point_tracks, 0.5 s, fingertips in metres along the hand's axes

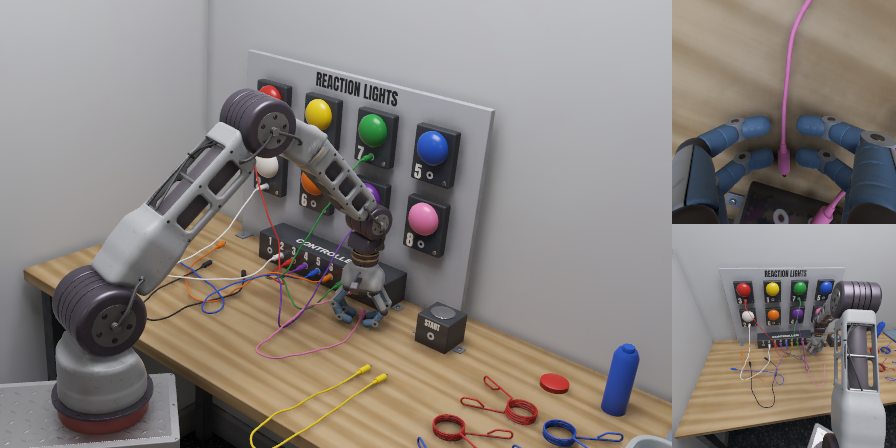R 52 219 1782, -7 92 39, -96 -16 21, 23, tips 18 -20 131, 18 19 130, -18 19 131, -18 -19 130. Base. Camera 893, 8 -92 -39
0: (362.6, 272.7, 1.735)
1: (367.4, 322.2, 1.778)
2: (348.8, 318.6, 1.787)
3 thumb: (0.018, -0.020, 0.131)
4 index: (0.018, 0.019, 0.130)
5 middle: (-0.018, 0.019, 0.131)
6 ring: (-0.018, -0.019, 0.130)
base: (0.000, 0.000, 0.000)

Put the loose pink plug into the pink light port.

0: (362.6, 275.2, 1.738)
1: (365.3, 324.0, 1.782)
2: (350.9, 321.3, 1.789)
3 thumb: (0.018, -0.015, 0.130)
4 index: (0.018, 0.014, 0.130)
5 middle: (-0.018, 0.014, 0.130)
6 ring: (-0.018, -0.014, 0.130)
